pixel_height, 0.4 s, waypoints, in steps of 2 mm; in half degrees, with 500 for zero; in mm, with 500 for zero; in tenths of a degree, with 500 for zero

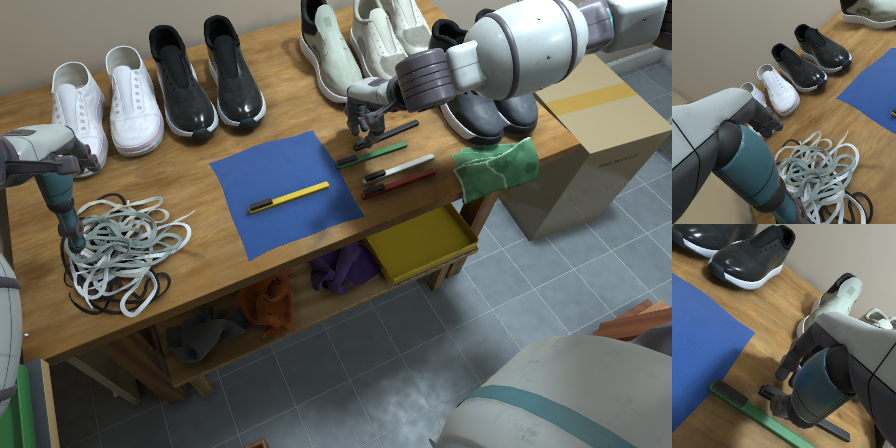R 70 695 701, -2 100 5, -50 -5 87, 21, tips 22 37 153, 30 79 154, 6 79 155. L -361 531 396, -1 100 -1, 20 -1 -98, 119, tips 22 14 152, 30 -130 154, 6 -130 154. Base. Camera 1495, 1 83 56, 100 -1 0

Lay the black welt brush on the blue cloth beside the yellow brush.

R363138392500501500499t500500500i500500500m500500500 L079199482500499500500 B500500500
